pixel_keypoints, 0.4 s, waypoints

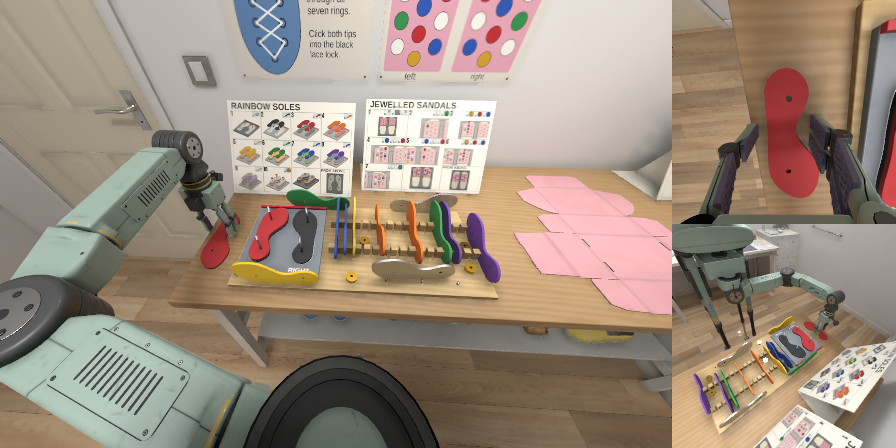R -339 9 655, 0 71 70, 99 11 -10, 64. Base. Head 3 45. Camera 496, 0 -71 -71

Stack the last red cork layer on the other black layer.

R369458513373504510399508512 B500500500
